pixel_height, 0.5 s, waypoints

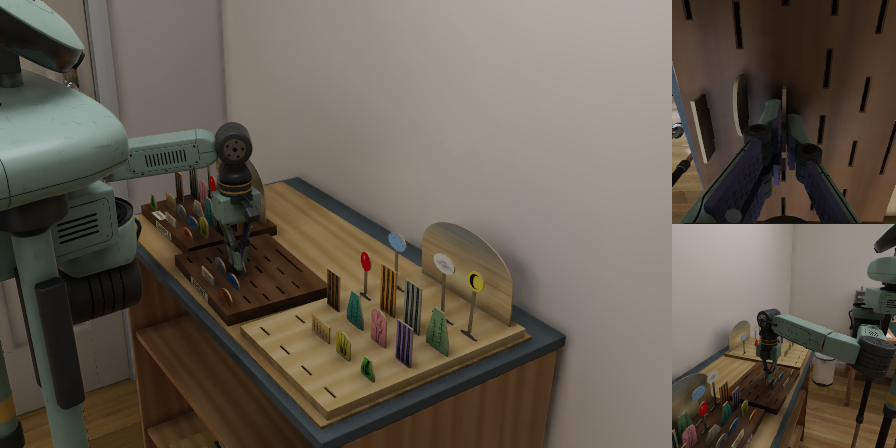R -191 724 1395, 0 100 0, 86 0 51, 3. Base. Camera 784, 0 42 91, 100 -1 0

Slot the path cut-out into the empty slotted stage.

R238258059500500500511
